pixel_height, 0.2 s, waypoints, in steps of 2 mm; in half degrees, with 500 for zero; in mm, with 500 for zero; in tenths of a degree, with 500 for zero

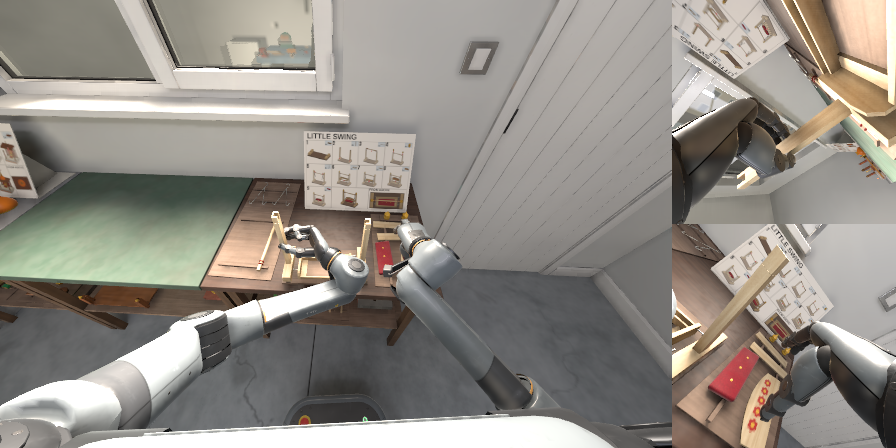R 195 523 384, 16 95 27, -7 -26 96, 94, tips 17 -8 123, 29 102 125, 6 102 125, -13 40 66. L -148 517 401, -100 -6 3, -3 1 -100, 17, tips 16 -29 123, 25 -62 124, 6 -62 125, -14 -43 56. Base. Camera 1417, 0 74 67, 100 0 0

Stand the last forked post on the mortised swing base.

R403246447500500500499t500500501i500499500m500500500r500500500 L284241447500500500485t501485495i499507498m500508497r500500500
